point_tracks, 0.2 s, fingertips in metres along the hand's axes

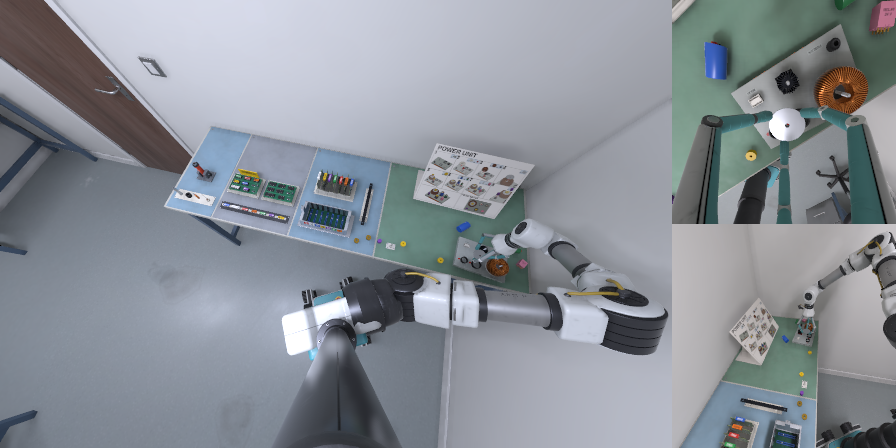R 644 136 1003, 1 36 93, 15 92 -36, 49, tips 0 -26 199, 29 17 199, -29 17 199. Base. Camera 1927, -1 -36 -93
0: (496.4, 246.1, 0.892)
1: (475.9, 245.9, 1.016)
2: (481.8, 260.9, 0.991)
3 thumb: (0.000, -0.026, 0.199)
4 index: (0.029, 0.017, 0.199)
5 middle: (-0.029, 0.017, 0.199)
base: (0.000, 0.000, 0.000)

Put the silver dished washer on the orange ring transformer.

0: (515.3, 252.2, 0.871)
1: (492.7, 252.9, 0.992)
2: (497.8, 265.0, 0.972)
3 thumb: (0.000, -0.018, 0.197)
4 index: (0.013, 0.010, 0.195)
5 middle: (-0.013, 0.012, 0.195)
